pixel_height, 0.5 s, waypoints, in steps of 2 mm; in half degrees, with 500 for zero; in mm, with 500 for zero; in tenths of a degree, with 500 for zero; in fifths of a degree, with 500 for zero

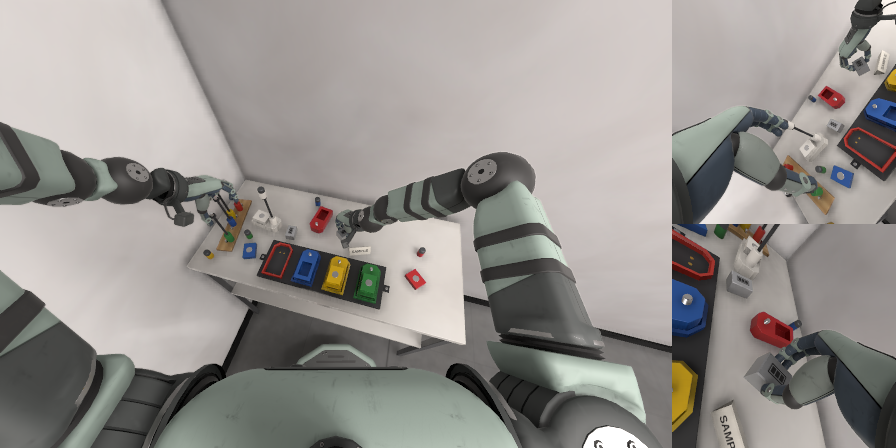R 30 659 412, 0 100 0, -56 0 83, 28, tips 13 18 104, 20 58 105, 6 59 105, -8 35 48. L -271 422 325, 0 100 0, -43 0 -90, 68, tips 12 1 104, 20 -79 105, 6 -79 105, -8 -34 55. Base. Head 0 56. Camera 1555, 0 83 56, 100 0 0

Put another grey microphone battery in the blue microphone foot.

R310253451499438500486t502525492i498486496m499488496r500500500 L221208566500502500499t501500500i500500500m500500500r500500500 B500500500
